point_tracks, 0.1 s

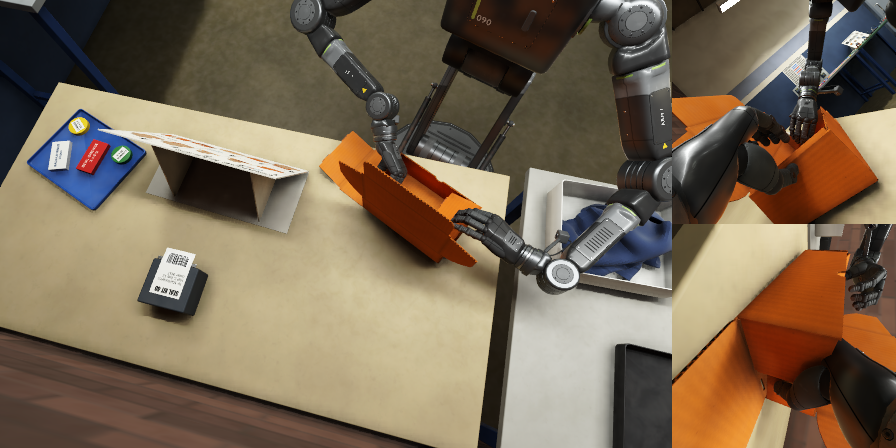R 115 -86 1069, -47 78 41, 79 58 -22, 0, tips 14 40 123, 21 52 125, 4 50 124, -12 48 119, -27 51 108. L 316 3 959, -60 -13 79, 49 72 49, 36, tips 16 -29 123, 21 -76 126, 4 -84 125, -12 -88 122, -27 -87 110. Base. Camera 1818, -2 -32 -95
0: (401.5, 153.1, 1.020)
1: (374.7, 189.1, 1.071)
2: (380.7, 193.3, 1.067)
3: (0.014, 0.040, 0.123)
4: (0.021, 0.052, 0.125)
5: (0.004, 0.050, 0.124)
6: (-0.012, 0.048, 0.119)
7: (-0.027, 0.051, 0.108)
10: (513.0, 231.7, 0.863)
11: (469.5, 232.5, 0.972)
12: (461.8, 216.0, 0.945)
13: (0.016, -0.029, 0.123)
14: (0.021, -0.076, 0.126)
15: (0.004, -0.084, 0.125)
16: (-0.012, -0.088, 0.122)
17: (-0.027, -0.087, 0.110)
base: (0.000, 0.000, 0.000)

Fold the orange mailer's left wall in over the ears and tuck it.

0: (401.0, 154.3, 1.028)
1: (374.0, 190.0, 1.077)
2: (380.0, 194.2, 1.072)
3: (0.017, 0.075, 0.104)
4: (0.019, 0.032, 0.115)
5: (0.005, 0.037, 0.116)
6: (-0.012, 0.045, 0.117)
10: (510.0, 229.2, 0.865)
11: (469.6, 235.7, 0.979)
12: (458.0, 213.4, 0.947)
13: (0.014, -0.007, 0.123)
14: (0.021, -0.077, 0.126)
15: (0.004, -0.077, 0.126)
16: (-0.012, -0.079, 0.122)
17: (-0.028, -0.083, 0.110)
